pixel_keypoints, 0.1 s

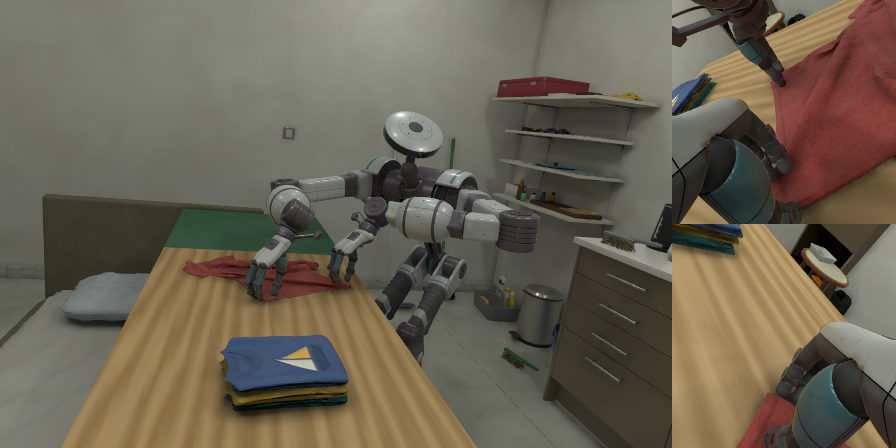R -205 204 1378, -11 97 23, -66 9 -74, 37, tips 21 29 153, 30 86 154, 6 87 154. L 21 178 1540, -13 97 20, 67 -6 74, 34, tips 21 -31 153, 30 -85 154, 6 -85 154. Base. Camera 551, 11 -97 -22

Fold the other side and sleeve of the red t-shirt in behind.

R434544500437599498424603503t500503500i500498500m500499500 L510526500511576502499580498t500500500i500500500m500500500 B500500500
